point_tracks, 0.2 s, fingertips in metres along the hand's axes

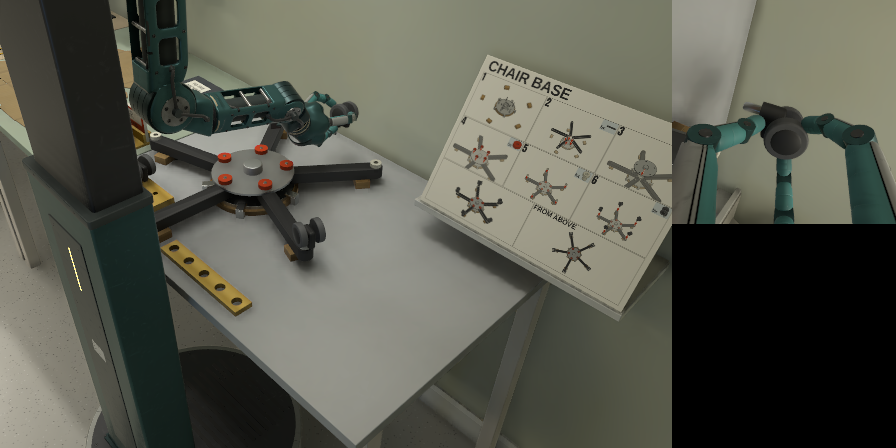R 4 -251 1468, 57 -28 77, 34 -78 -53, 47, tips 0 -33 152, 26 15 151, -28 16 152. Base. Camera 1640, 4 -79 -61
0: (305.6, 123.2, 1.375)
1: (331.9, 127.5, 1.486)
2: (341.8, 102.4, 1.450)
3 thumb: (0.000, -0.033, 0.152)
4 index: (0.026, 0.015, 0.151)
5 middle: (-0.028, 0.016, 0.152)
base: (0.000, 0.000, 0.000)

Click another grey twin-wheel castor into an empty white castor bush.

0: (322.3, 134.0, 1.361)
1: (350.1, 130.6, 1.465)
2: (357.3, 111.1, 1.433)
3 thumb: (0.000, -0.012, 0.144)
4 index: (0.005, -0.001, 0.140)
5 middle: (-0.005, -0.002, 0.140)
